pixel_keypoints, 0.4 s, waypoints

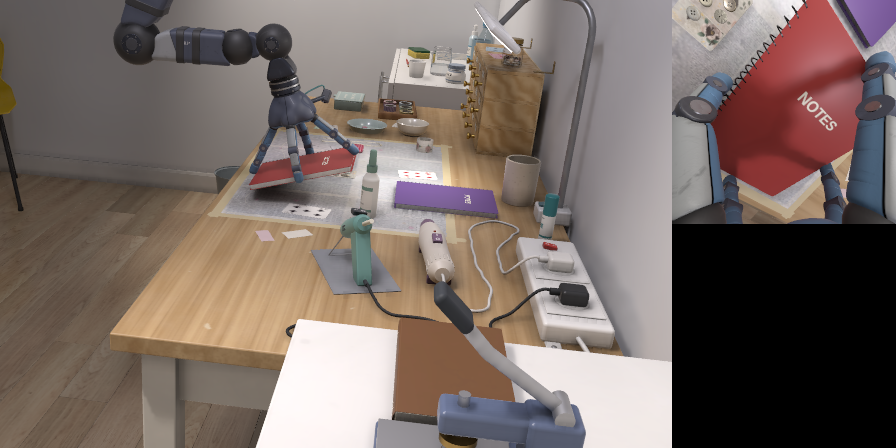R -65 -124 1584, 22 91 34, -10 37 -92, 149, tips 0 -82 147, 107 0 136, 0 82 147, -108 0 135. Base. Camera 1281, 7 -93 -36

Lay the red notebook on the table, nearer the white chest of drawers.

R421325422438413412423428407t500530504i494500504m500453503r507500505 B500500500
